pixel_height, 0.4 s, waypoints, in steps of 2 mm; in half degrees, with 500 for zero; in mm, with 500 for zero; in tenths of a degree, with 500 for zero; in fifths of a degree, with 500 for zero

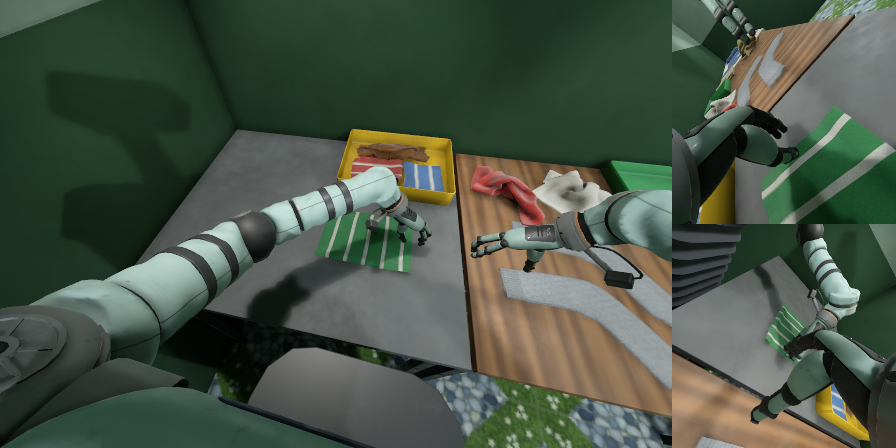R 326 460 231, 0 100 0, -92 0 39, 81, tips 13 -10 103, 18 89 104, 4 90 105. L 175 563 349, 0 100 -1, -98 1 22, 30, tips 15 -34 104, 18 -76 105, 4 -76 105. Base. Head 14 49. Camera 1382, -2 81 58, 100 3 0

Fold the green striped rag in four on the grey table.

R500259461t500500500i500500500m500500500 L404243397500500500499t500499500i500500500m500500500 B500500500 E499500
